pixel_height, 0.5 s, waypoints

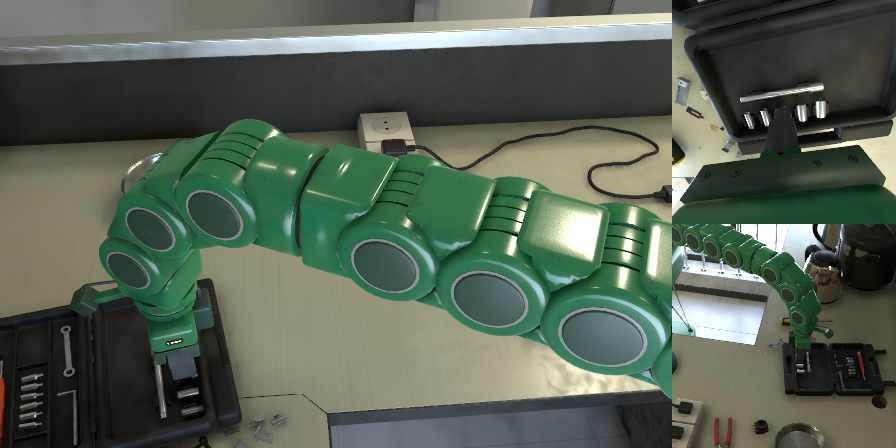R -184 726 531, 0 100 0, -28 0 96, 0. Camera 759, 0 68 74, 100 0 0

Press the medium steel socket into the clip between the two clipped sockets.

R184374017500500500500
